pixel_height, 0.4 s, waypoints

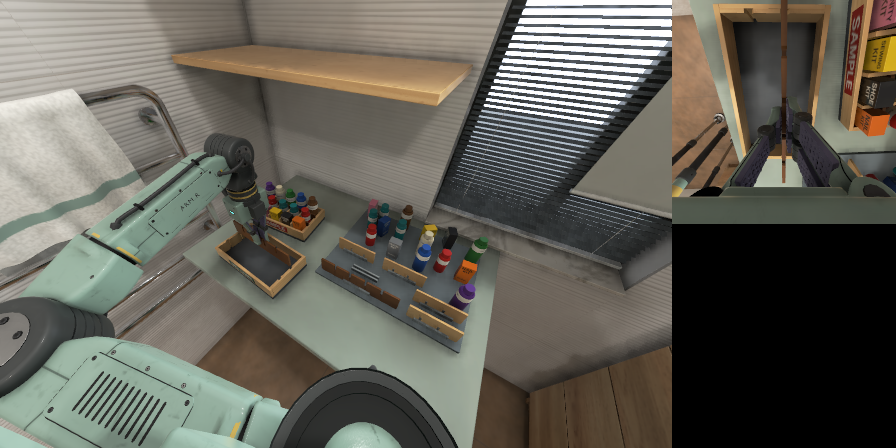R -211 451 419, 0 100 0, 59 0 81, 4. Base. Camera 545, 0 69 72, 100 0 0

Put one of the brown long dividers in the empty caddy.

R259239085500500500496 B500500500
